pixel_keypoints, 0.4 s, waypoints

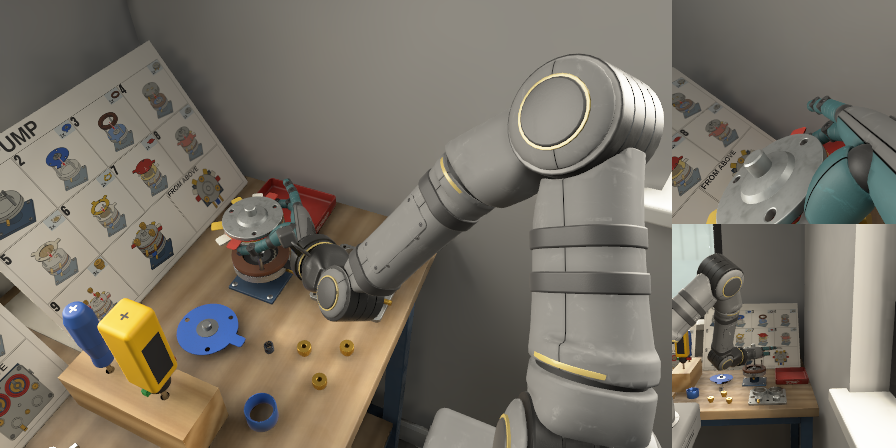R -118 -5 752, -90 -4 43, 35 -65 68, 81, tips -1 -9 100, 22 121 81, 2 86 105. Base. Camera 638, -3 -72 -69

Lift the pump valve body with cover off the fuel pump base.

R506503500413542476436472484t502512502i500499501m501483500
